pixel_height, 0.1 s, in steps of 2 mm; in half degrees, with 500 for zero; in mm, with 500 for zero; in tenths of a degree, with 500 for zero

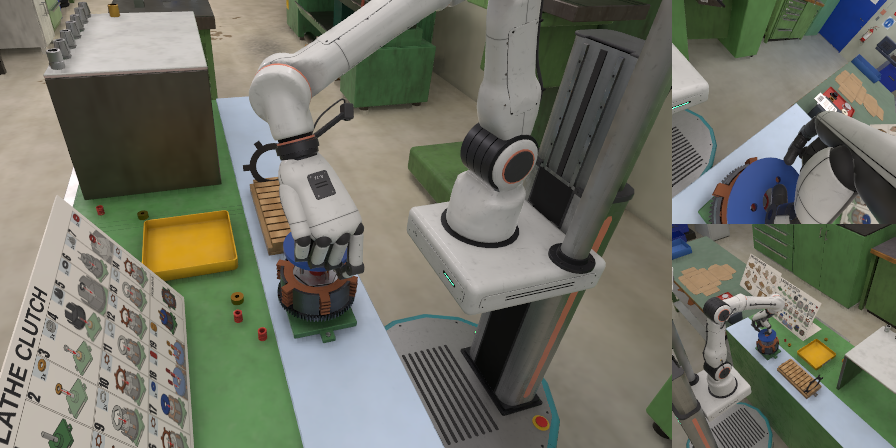R 5 519 608, -6 99 14, 54 15 -83, 20, tips 24 37 156, 24 93 156, 9 64 89, -14 61 80, -31 59 72. Base. Camera 1498, 2 59 81, 100 -4 0

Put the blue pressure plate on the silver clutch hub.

R327261489500500500486t502522488i503482493m500500500r500500500l501500501 B500500500
